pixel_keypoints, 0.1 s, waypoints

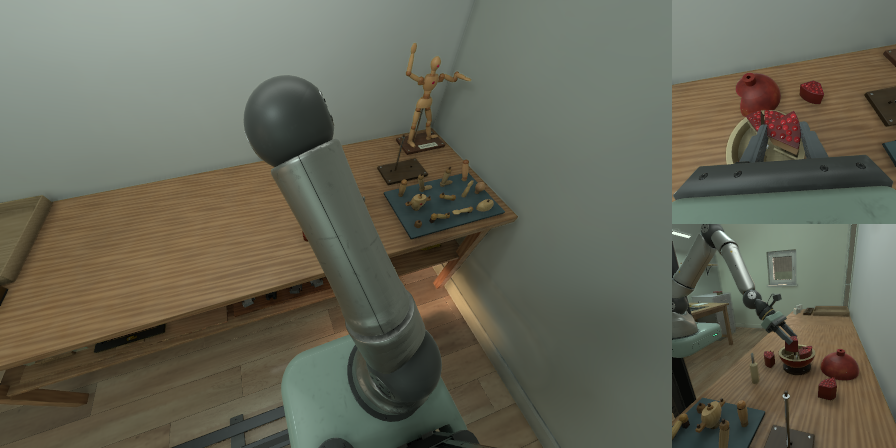R -41 -178 867, -13 -18 98, 98 -14 10, 44. Camera 736, 0 -61 -79

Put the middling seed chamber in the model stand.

R490421506480423506495420504
